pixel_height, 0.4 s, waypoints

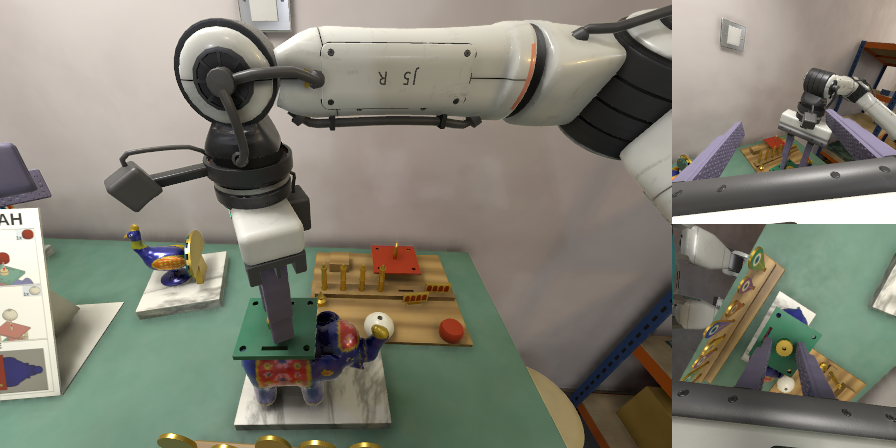R -71 284 224, 0 100 0, -40 0 92, 38. L -216 84 175, 71 7 71, 67 -38 -64, 128. Base. Camera 464, 0 56 83, 100 0 0

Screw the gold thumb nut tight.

R276313180500401500500 L013180380 B500500500
